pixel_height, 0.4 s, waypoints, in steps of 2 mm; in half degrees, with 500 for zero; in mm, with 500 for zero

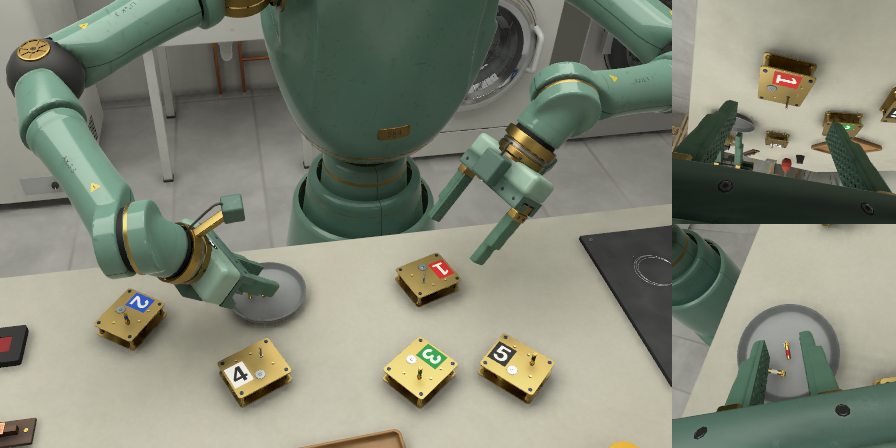R -98 637 595, 57 72 40, 58 0 -82, 30. L 162 595 638, -56 77 -31, 47 -1 -88, 84. Camera 1478, 0 67 74, 100 0 0

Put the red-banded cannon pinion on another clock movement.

R260282416500501500486 L458232442
